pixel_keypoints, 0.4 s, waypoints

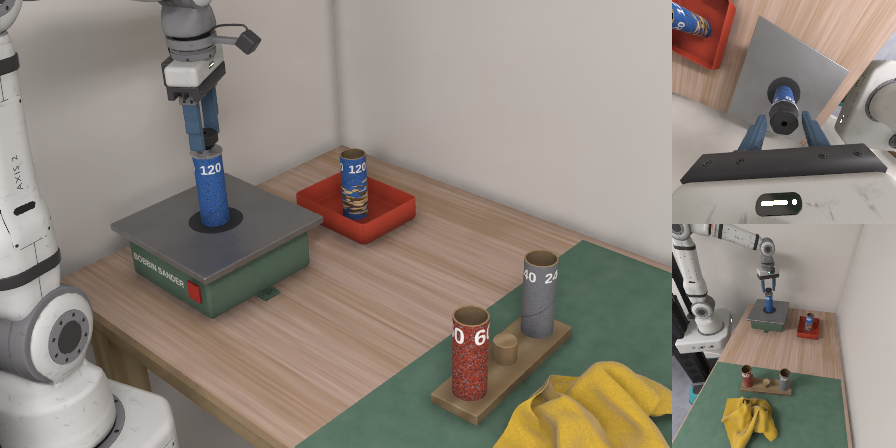R -192 -131 1340, 5 87 49, -23 49 -84, 50. Camera 773, -6 -87 -50

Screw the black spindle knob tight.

R352184476375288487351328467
